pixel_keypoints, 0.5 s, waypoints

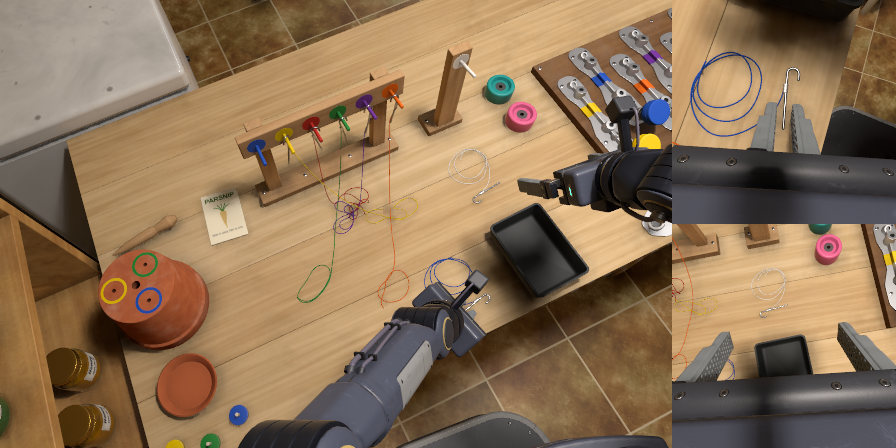R 343 -78 752, -15 -15 98, 94 -32 9, 110. L 225 151 865, 49 1 87, 61 71 -35, 15. Camera 879, -6 -41 -91

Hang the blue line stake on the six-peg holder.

R777429500 L606642501630633504623620498
